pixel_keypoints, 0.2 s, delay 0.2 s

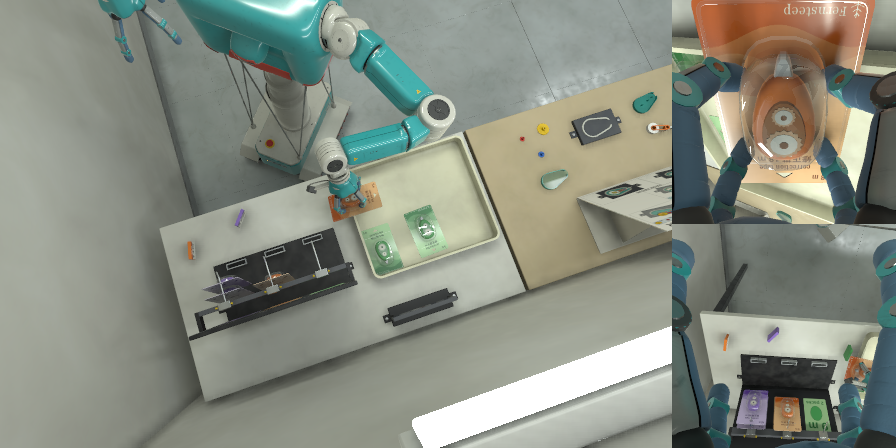R -393 -405 772, -1 15 99, 93 37 -5, 126, tips 0 -73 123, 72 0 123, 0 72 123, -72 0 123. L 42 -71 1108, 26 45 85, -80 -40 45, 61, tips 0 37 123, 38 0 123, 0 -37 123, -37 0 123. Base. Camera 1201, 0 -15 -99

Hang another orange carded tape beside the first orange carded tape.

R275141500 L474433496482464490492485484t500489497i483500496m500516496r516500496 B500500500
